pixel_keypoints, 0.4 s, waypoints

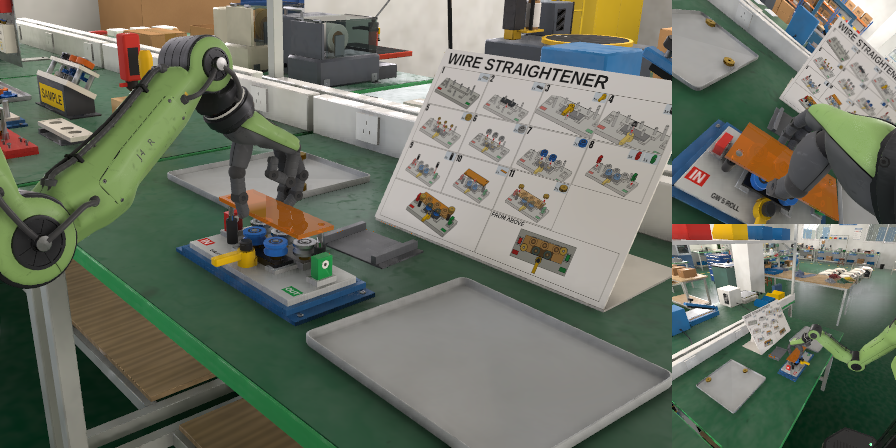R -95 -30 1008, 0 94 34, 77 -21 60, 52, tips 15 10 124, 24 77 125, 6 77 126, -10 43 55. Base. Camera 423, 1 -94 -35

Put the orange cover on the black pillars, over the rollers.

R427347503413483508447471499t502533493i498484497m500484496r500500500 B500500501
